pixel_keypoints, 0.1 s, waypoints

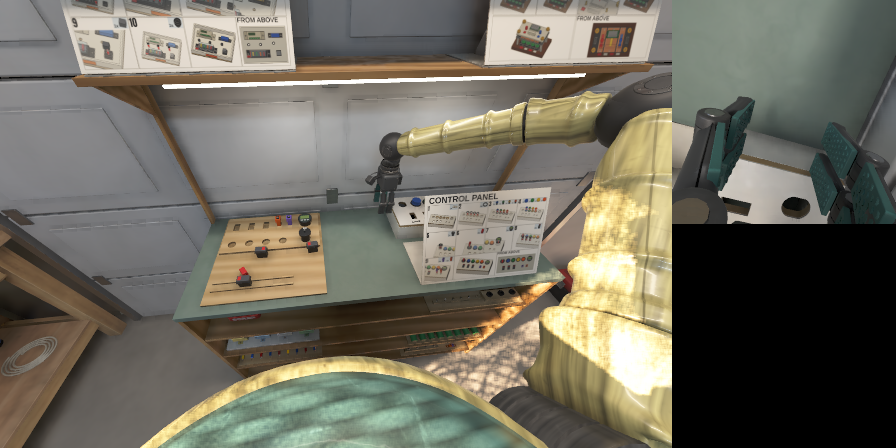R 181 -79 871, 0 72 70, -11 -69 71, 62. Base. Head -10 44. Camera 1519, 0 -72 -69

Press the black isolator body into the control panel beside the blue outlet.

R523437482523486483519466484 B500500500 E502500
